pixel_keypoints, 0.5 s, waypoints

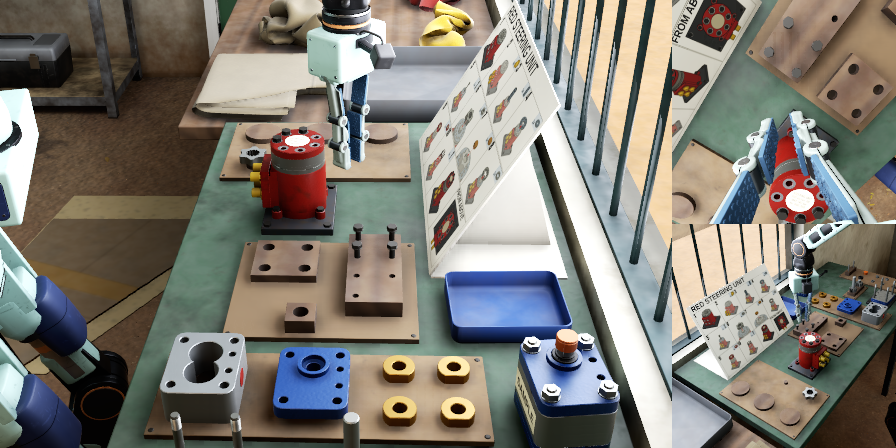R 18 -105 1208, 2 84 54, -66 42 -62, 18. Base. Camera 1527, -2 -85 -53

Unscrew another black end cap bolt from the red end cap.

R471211558481319555467334554 B500500500
